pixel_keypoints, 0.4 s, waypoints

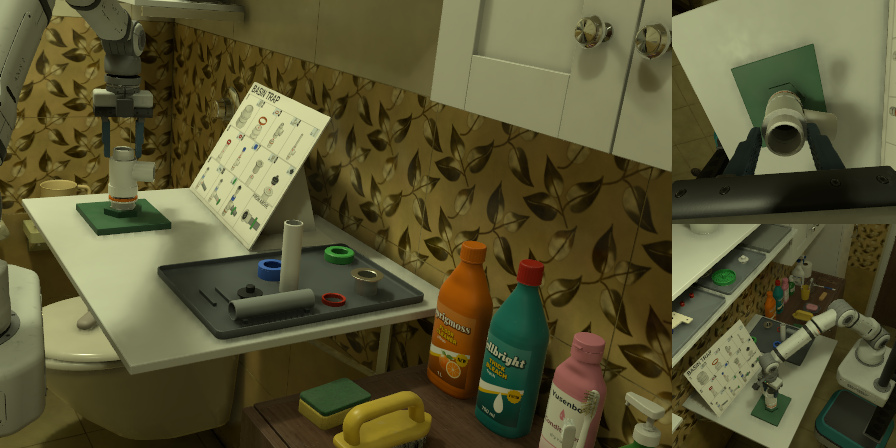R -432 -148 1518, -9 95 31, 93 -3 36, 50. Base. Camera 525, 9 -94 -31

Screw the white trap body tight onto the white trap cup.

R288302500278394487297385512 B500500500
